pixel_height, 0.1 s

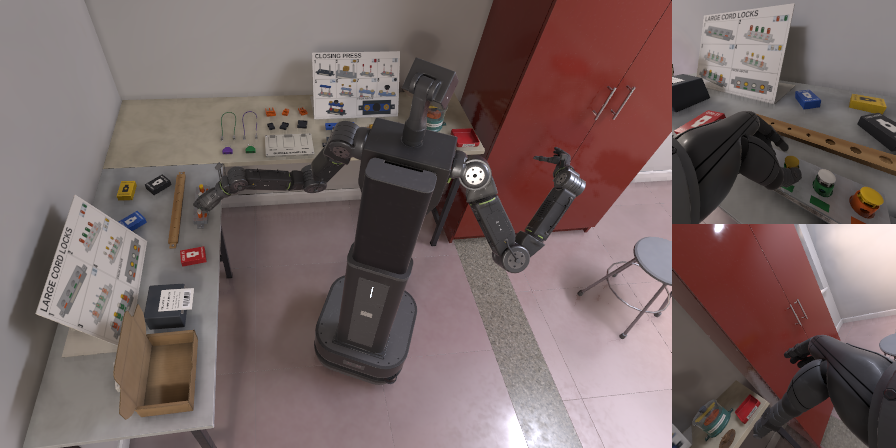R 810 983 1187, -44 32 84, 88 -1 47, 81, tips 13 -10 103, 18 89 104, 3 90 105, -11 90 102, -24 88 86. L -444 1254 1134, -51 77 37, 60 2 80, 16, tips 13 -19 105, 12 -59 106, 6 -37 61, -8 -34 56, -18 -34 48. Base. Camera 1309, 5 77 64, 100 -6 0

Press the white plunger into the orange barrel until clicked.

R546153326 L199200063482508498500t500500500i500500500m500500500r500500500l501501502
